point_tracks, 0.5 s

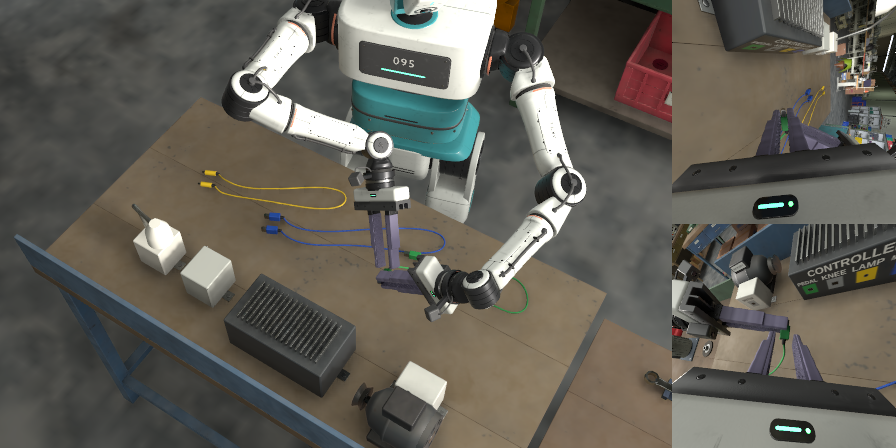R 113 84 1754, 10 99 12, -67 -2 74, 32. L 108 122 1739, -68 -2 74, -50 -72 -48, 13. Base. Camera 1607, -2 -58 -82
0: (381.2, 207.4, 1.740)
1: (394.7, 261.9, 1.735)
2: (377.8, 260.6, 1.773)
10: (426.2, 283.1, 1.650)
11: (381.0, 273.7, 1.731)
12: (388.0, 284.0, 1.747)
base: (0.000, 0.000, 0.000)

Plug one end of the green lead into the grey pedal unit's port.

0: (382.0, 215.9, 1.741)
1: (395.4, 270.5, 1.737)
2: (378.4, 268.8, 1.775)
10: (426.2, 283.0, 1.650)
11: (382.3, 275.5, 1.734)
12: (386.7, 281.9, 1.744)
